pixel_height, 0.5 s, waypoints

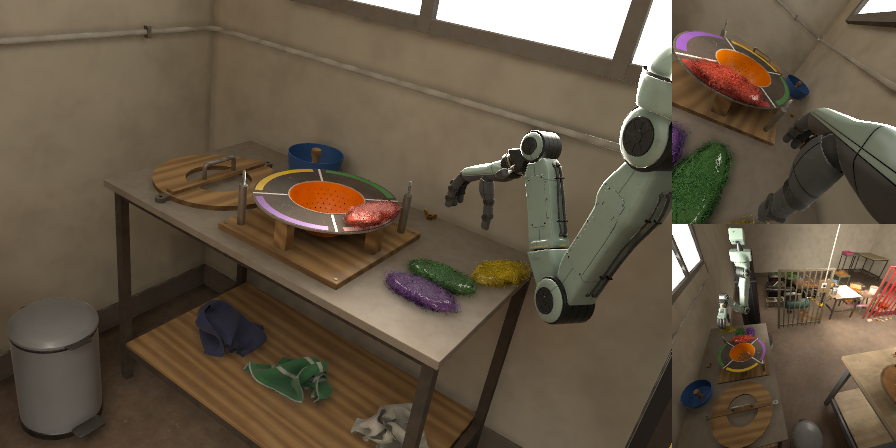R 419 620 1394, -3 100 5, -60 -6 80, 101, tips 19 -4 149, 27 116 150, 5 116 150, -16 116 146. Base. Camera 777, 6 45 89, 99 -13 0

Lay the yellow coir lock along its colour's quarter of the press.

R505252073495507497499t500500500i500500500m500500500r500500500 B500500500
